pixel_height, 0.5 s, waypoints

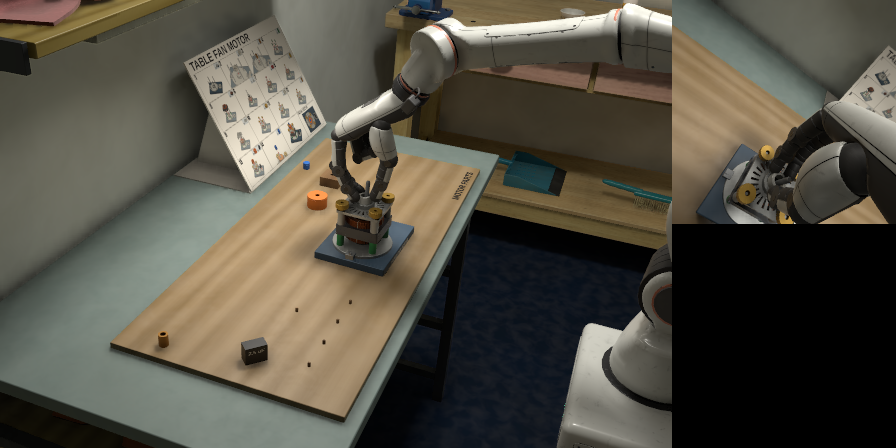R 80 630 1206, 10 99 -4, -91 11 40, 14, tips 20 48 176, 34 82 178, 8 84 177, -14 61 80, -31 59 73. Base. Camera 766, 2 50 86, 100 -4 0

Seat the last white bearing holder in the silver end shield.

R366191135506500514486t501511497i499495498m500496498r500500500l501500500 B500500500
